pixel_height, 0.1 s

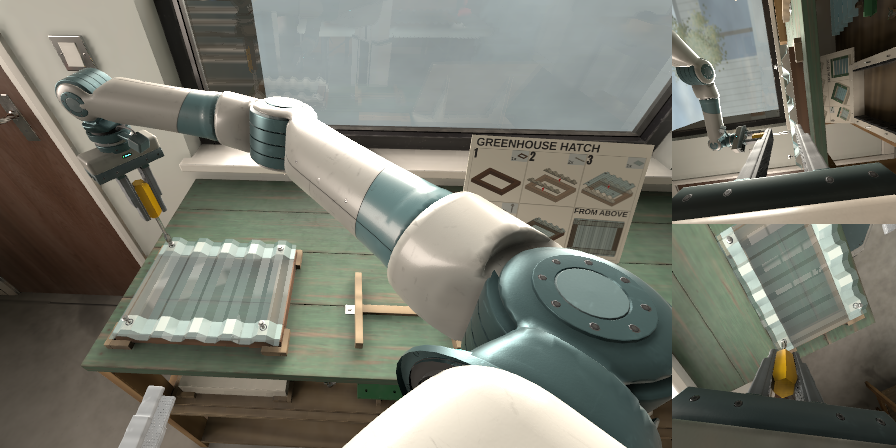R -413 469 528, 0 100 0, -62 0 -79, 28. L -293 575 169, 4 -1 100, 0 100 1, 40. Base. Head -45 44. Camera 643, 0 70 72, 100 0 0

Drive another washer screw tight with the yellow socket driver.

R152209174500429500472 L159399068500500500500 B500500500
